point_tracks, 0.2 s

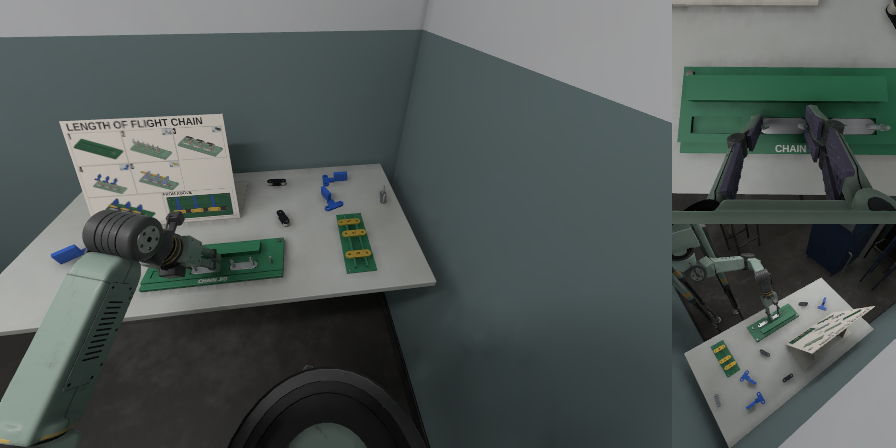R -329 96 595, -6 33 94, 99 -9 10, 54. Base. Camera 530, 0 -71 -71
0: (172.8, 252.0, 0.482)
1: (184.9, 264.0, 0.592)
2: (216.3, 260.9, 0.599)
base: (0.000, 0.000, 0.000)

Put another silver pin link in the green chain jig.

0: (172.7, 252.0, 0.482)
1: (182.4, 264.3, 0.591)
2: (218.6, 260.7, 0.599)
